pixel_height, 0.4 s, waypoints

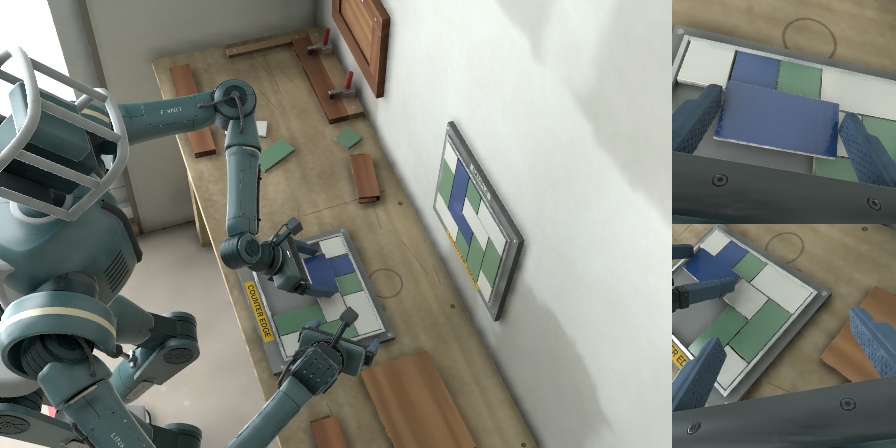R 47 1412 832, 26 65 71, 94 0 -34, 104. L -2 1495 1031, 72 66 24, 32 0 -95, 98. Base. Camera 1562, 2 79 61, 100 -2 0

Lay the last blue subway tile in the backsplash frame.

R344334152 L291274052500498500491 B500500500
